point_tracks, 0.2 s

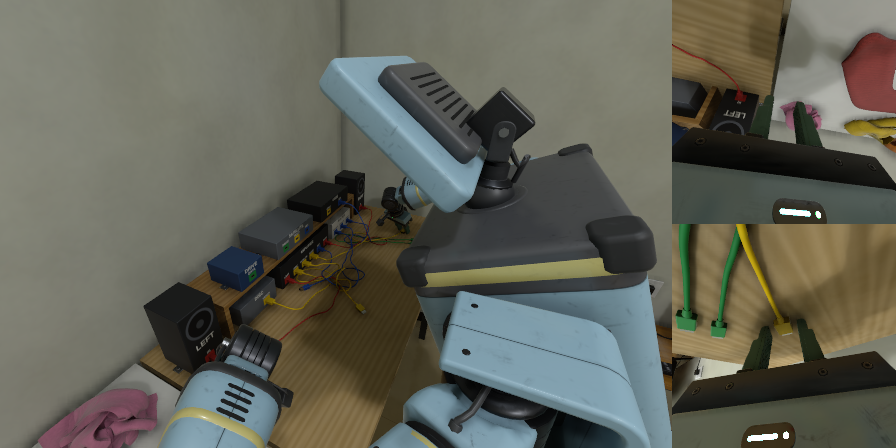R 303 23 1375, 40 60 69, -63 -37 69, 35. L -214 328 582, -43 65 63, -47 43 -77, 28. Base. Camera 706, -1 -88 -48
0: (395.6, 211.3, 1.292)
1: (407.5, 230.6, 1.356)
2: (398.0, 225.9, 1.394)
10: (236.4, 374.8, 0.506)
11: (212.0, 407.7, 0.563)
12: (230.9, 385.7, 0.600)
base: (0.000, 0.000, 0.000)

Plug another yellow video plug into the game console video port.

0: (395.6, 211.2, 1.292)
1: (404.7, 229.1, 1.367)
2: (400.7, 227.2, 1.383)
10: (236.2, 374.7, 0.506)
11: (211.8, 407.5, 0.563)
12: (230.8, 385.6, 0.600)
